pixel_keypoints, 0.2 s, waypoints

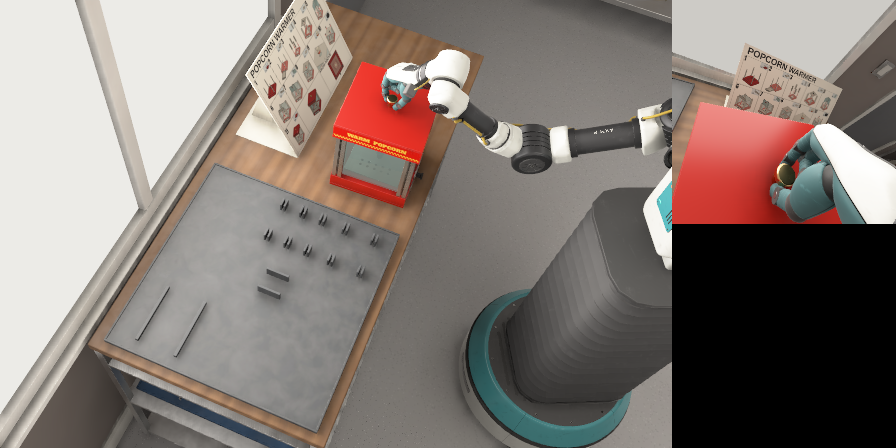R 138 -300 1717, -18 53 83, -66 -69 30, 7, tips 15 32 123, 15 64 125, 7 45 63, -10 43 56, -22 42 51. Base. Camera 1583, 8 -51 -86

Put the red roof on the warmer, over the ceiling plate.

R567265500561325499549309502t500485501i500513500m500500503r500498503l500499502 B500500500
